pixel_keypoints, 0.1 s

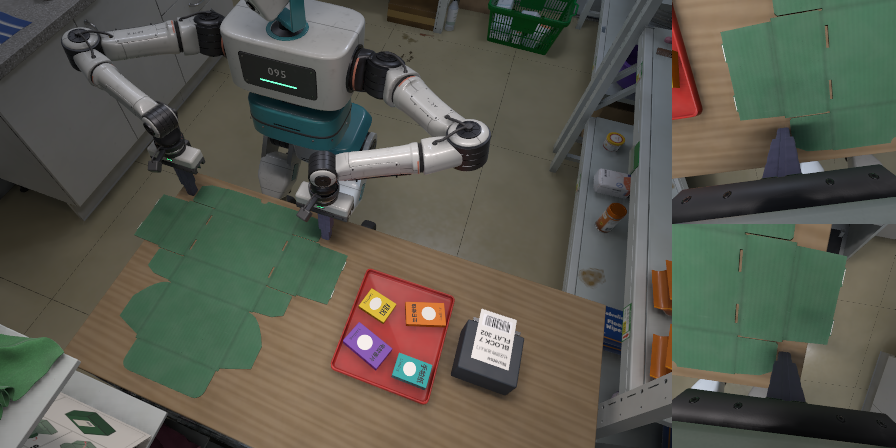R -400 -95 1249, 1 54 84, -93 -30 20, 0. L -24 25 1166, 1 55 84, -93 -30 21, 0. Base. Camera 1004, -1 -54 -84

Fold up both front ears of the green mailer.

R344406498 L486473500 B500500500
